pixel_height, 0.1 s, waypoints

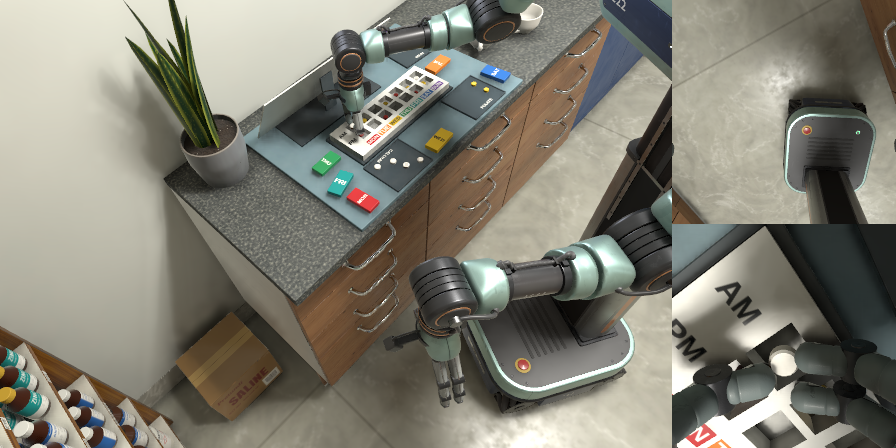R -62 880 908, -2 100 5, -23 -5 97, 8, tips 0 -13 130, 12 14 130, -12 11 129. L 64 794 268, 0 100 0, -25 0 97, 126, tips 0 75 145, 12 -74 147, -12 -74 147. Base. Camera 918, -11 82 56, 99 13 0

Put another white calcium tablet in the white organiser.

R355125039500499500504t500499500i500502500m500501500 L434353124 B500500500
